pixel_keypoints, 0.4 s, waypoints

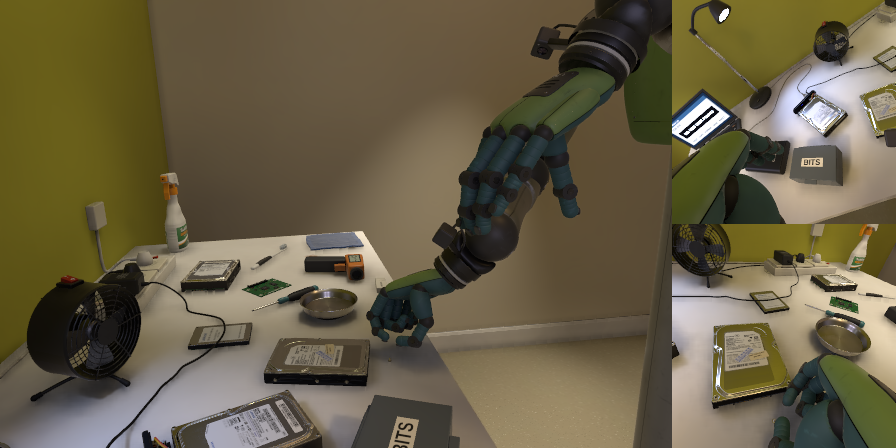R 84 186 701, -27 96 -10, -74 -14 65, 5, tips 17 33 106, 18 61 108, 6 43 74, -10 40 66, -22 39 60. L 182 -12 456, 4 97 24, 96 -10 25, 96, tips 15 12 123, 21 -106 124, 4 -106 125, -13 -107 122, -28 -104 102. Camera 373, -4 -97 -24

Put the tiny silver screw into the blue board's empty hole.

R571592504559710502544701506t500499500i500500500m500500500r500500500l501500500 L689292500
